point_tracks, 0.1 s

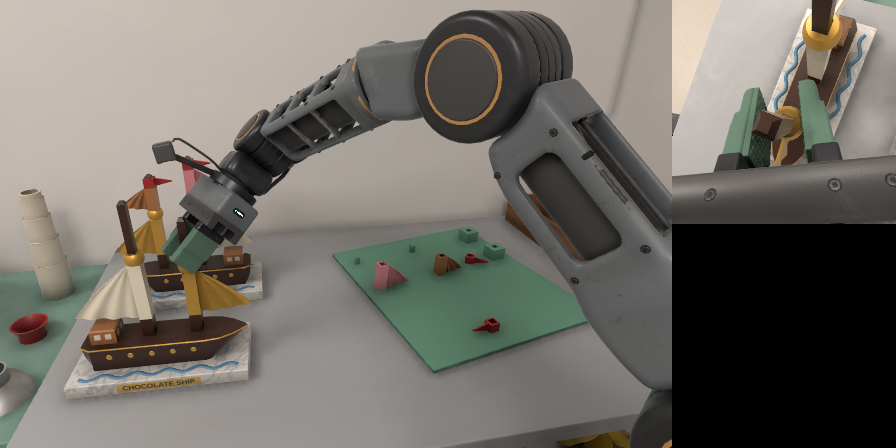R -203 41 595, -58 80 -14, -61 -31 73, 24. Base. Camera 1240, 0 -91 -41
0: (236.8, 182.0, 0.612)
1: (188.0, 259.9, 0.579)
2: (175.8, 247.8, 0.611)
base: (0.000, 0.000, 0.000)

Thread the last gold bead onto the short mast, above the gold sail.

0: (237.1, 182.0, 0.612)
1: (190.5, 262.1, 0.573)
2: (174.2, 245.8, 0.616)
